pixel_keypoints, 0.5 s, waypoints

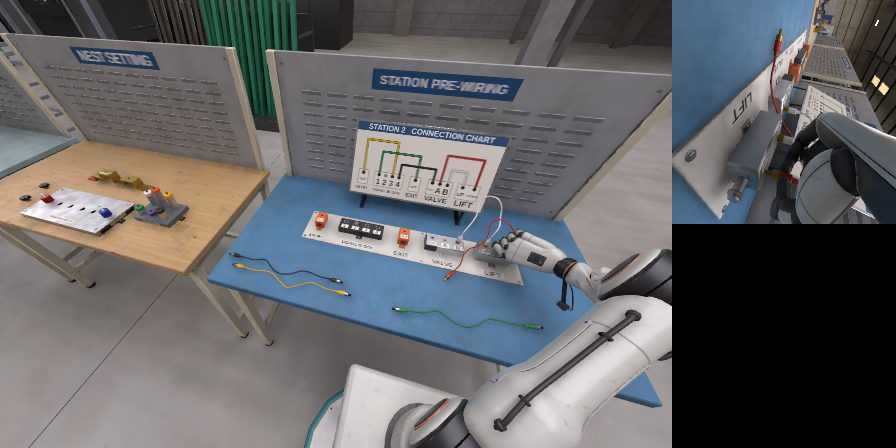R 650 72 895, 28 -30 91, -94 -27 20, 0, tips 23 52 154, 27 80 156, 9 64 89, -15 62 79, -32 60 72. Base. Camera 780, 0 -69 -72

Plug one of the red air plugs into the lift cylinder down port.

R684547500673528501667526501t504512494i501487493m500501499r500501498l501501500 B500500500
